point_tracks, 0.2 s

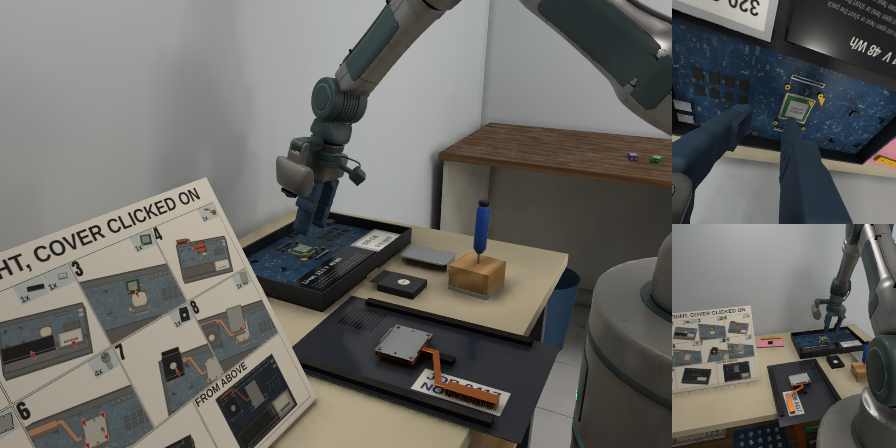R -62 5 1170, -27 89 37, -51 20 -84, 40. Base. Camera 471, -1 -94 -35
0: (319.0, 167.2, 1.125)
1: (310.9, 222.4, 1.195)
2: (293.5, 228.8, 1.145)
base: (0.000, 0.000, 0.000)

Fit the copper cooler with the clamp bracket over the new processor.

0: (320.6, 168.7, 1.118)
1: (312.2, 224.1, 1.188)
2: (295.7, 231.0, 1.137)
